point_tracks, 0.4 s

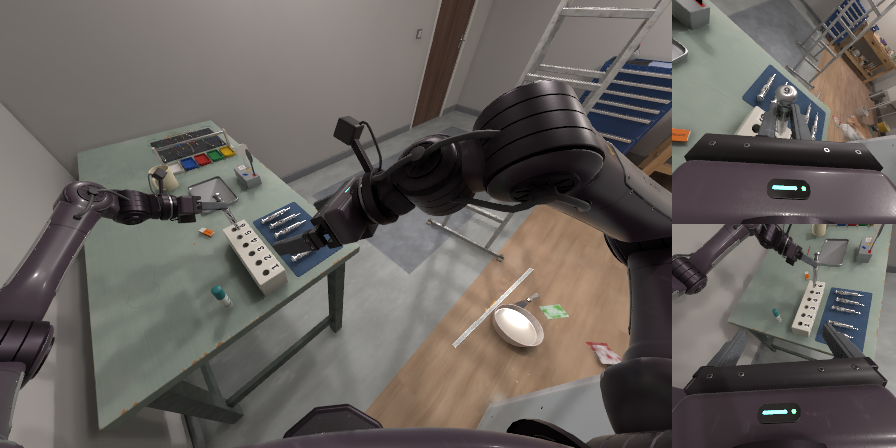R -52 0 364, -75 23 62, 42 -56 71, 110. L -354 -55 689, 64 -8 77, 76 -4 -64, 18. Camera 628, 0 -70 -71
0: (364.3, 201.3, 0.289)
1: (279.4, 248.9, 0.318)
2: (321.7, 203.1, 0.410)
10: (173.6, 205.8, 0.597)
11: (222.8, 204.5, 0.677)
12: (217.4, 205.7, 0.701)

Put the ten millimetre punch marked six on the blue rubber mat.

0: (364.5, 201.5, 0.289)
1: (279.4, 249.0, 0.317)
2: (321.8, 203.2, 0.410)
10: (173.7, 206.1, 0.597)
11: (220.9, 202.7, 0.684)
12: (219.3, 207.7, 0.694)
